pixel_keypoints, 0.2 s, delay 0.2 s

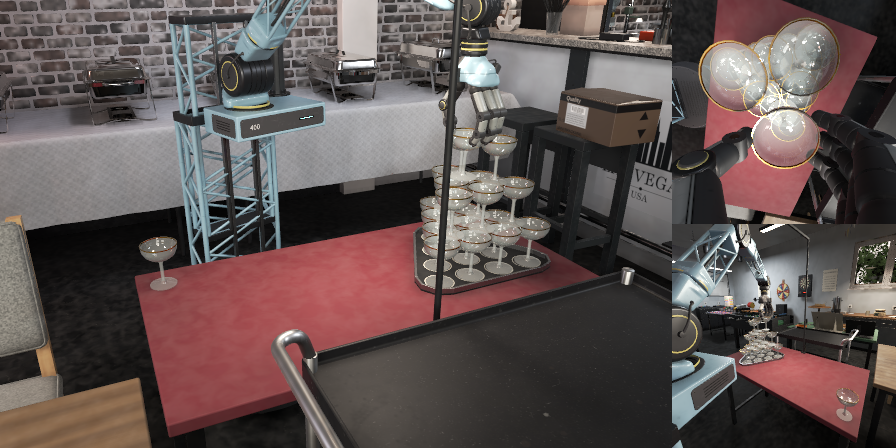R 315 -223 1340, 1 92 38, 61 30 -73, 80, tips 0 -50 176, 30 44 179, 0 54 178, -30 45 179. Base. Camera 689, -1 -92 -39

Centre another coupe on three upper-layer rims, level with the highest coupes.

R633287501615358497643368505t500508499i500496500m500495500r500496500 B500500500
